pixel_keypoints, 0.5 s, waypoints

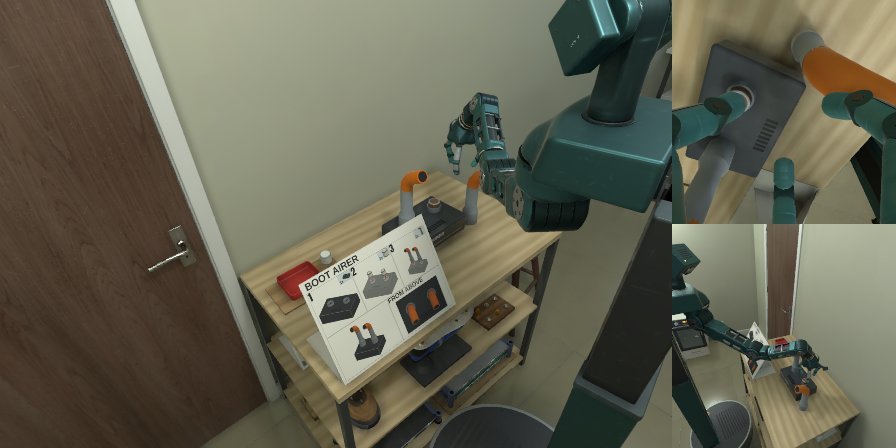R 422 -202 1414, 12 77 62, 52 48 -70, 66, tips 0 -42 152, 36 21 152, -36 21 152. Base. Camera 1009, -11 -78 -61

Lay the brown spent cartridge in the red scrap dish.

R599397537592432538605451530t500500500i500500500m500500500 B500500500
